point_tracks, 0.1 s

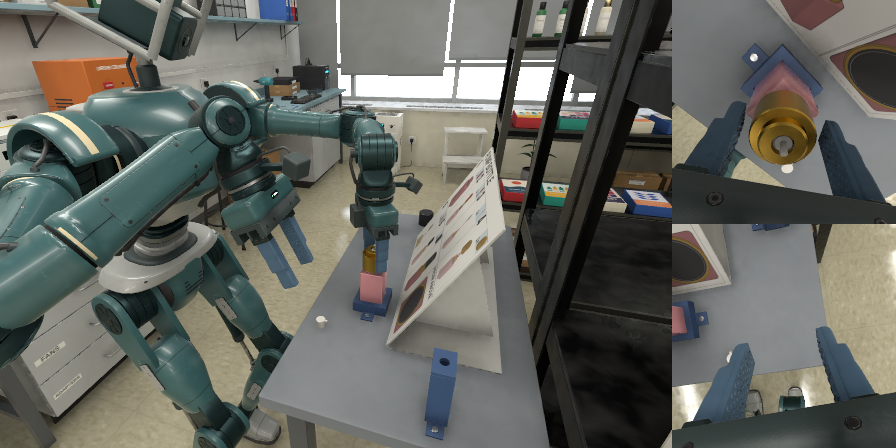R -55 60 505, 41 86 31, -28 44 -85, 51. L 76 64 705, 4 89 46, 24 44 -87, 59. Base. Camera 499, -3 -89 -46
0: (254.0, 189.7, 0.468)
1: (304.3, 252.7, 0.535)
2: (285.4, 280.0, 0.475)
10: (374.6, 199.3, 0.650)
11: (381.0, 266.6, 0.671)
12: (367.6, 245.8, 0.740)
base: (0.000, 0.000, 0.000)

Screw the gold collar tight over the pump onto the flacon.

0: (253.8, 189.8, 0.468)
1: (304.1, 252.8, 0.535)
2: (285.3, 280.1, 0.475)
10: (375.2, 199.3, 0.650)
11: (389.5, 263.7, 0.678)
12: (359.6, 248.1, 0.732)
